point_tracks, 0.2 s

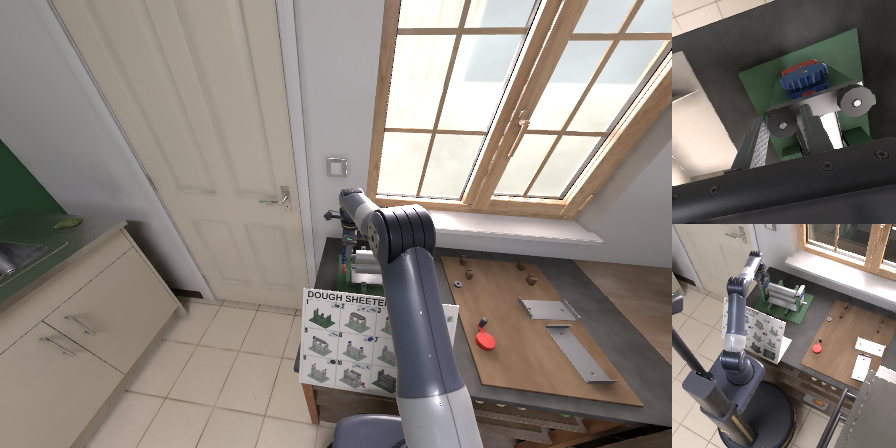R 50 100 842, 0 79 61, 12 -60 79, 37. Base. Camera 798, 0 -79 -61
0: (349.5, 224.3, 0.769)
1: (347.7, 254.9, 0.820)
2: (348.8, 244.3, 0.864)
base: (0.000, 0.000, 0.000)

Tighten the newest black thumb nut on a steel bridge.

0: (349.5, 224.3, 0.769)
1: (347.7, 254.9, 0.820)
2: (348.9, 244.3, 0.865)
